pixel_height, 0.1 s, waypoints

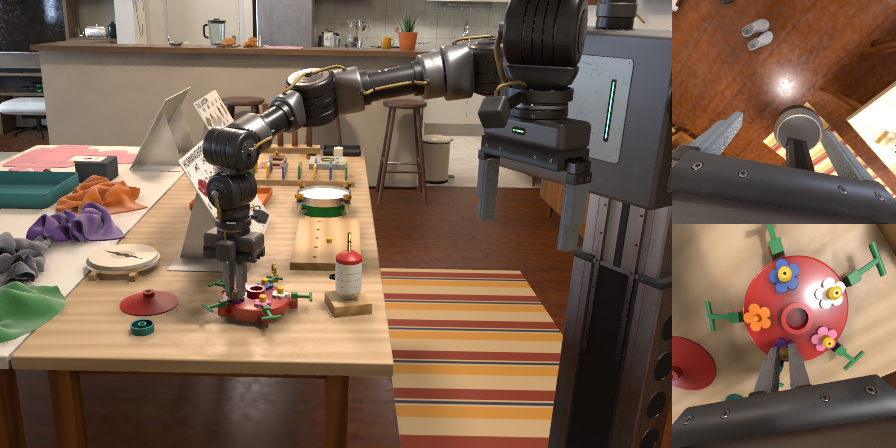R -191 539 1231, 0 100 0, 94 0 -33, 13. L 215 228 717, 0 100 0, -52 0 85, 110. Base. Camera 597, 0 31 95, 100 -2 0

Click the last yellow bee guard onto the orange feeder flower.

R235291055500500500487 L525223369 B500500500
